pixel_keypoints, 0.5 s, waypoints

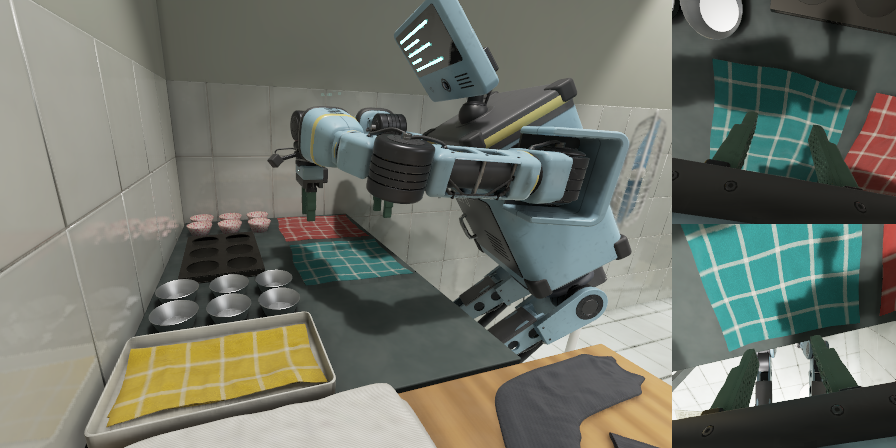R 123 -38 847, -3 95 31, -28 -30 91, 55. L -69 -28 801, -3 95 30, -27 -30 91, 55. Base. Camera 357, 3 -95 -30

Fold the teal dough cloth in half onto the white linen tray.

R544480548 L472485545 B500500500
